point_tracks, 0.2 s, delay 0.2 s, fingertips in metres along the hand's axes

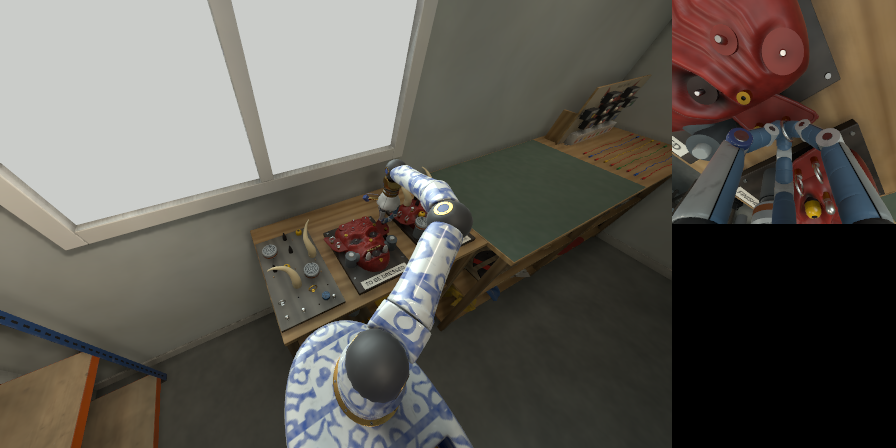R 208 -17 967, 0 68 73, 58 -59 55, 0, tips 0 -6 146, 6 5 146, -4 3 146. Base. Camera 1612, 0 -69 -72
0: (388.2, 197.7, 0.879)
1: (382.2, 220.3, 0.962)
2: (384.3, 217.6, 0.973)
3 thumb: (0.000, -0.006, 0.146)
4 index: (0.006, 0.005, 0.146)
5 middle: (-0.004, 0.003, 0.146)
base: (0.000, 0.000, 0.000)

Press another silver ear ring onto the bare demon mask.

0: (388.4, 197.7, 0.879)
1: (381.8, 221.4, 0.957)
2: (385.3, 217.0, 0.976)
3 thumb: (0.000, -0.019, 0.146)
4 index: (0.016, 0.009, 0.146)
5 middle: (-0.017, 0.009, 0.146)
